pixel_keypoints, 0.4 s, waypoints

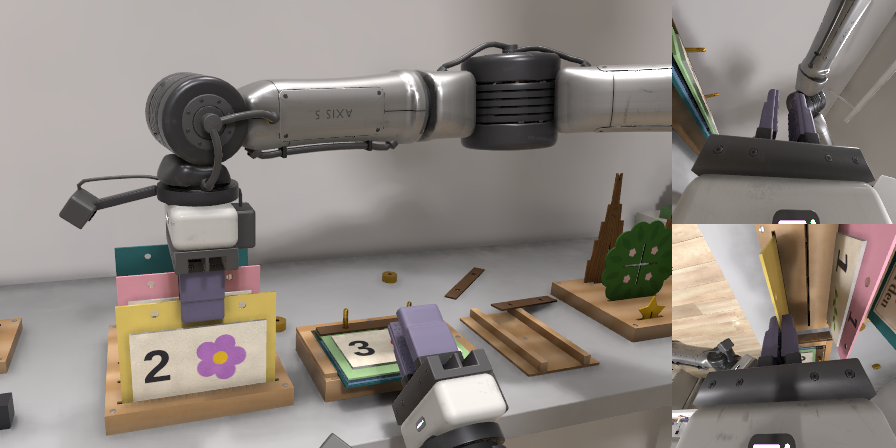R -125 75 547, -4 96 28, -33 -28 90, 1. L 72 93 534, -25 -78 58, 22 -63 -74, 16. Base. Camera 343, 4 -96 -28

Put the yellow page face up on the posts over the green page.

R365244449369457451368451445 L628849499 B500500500
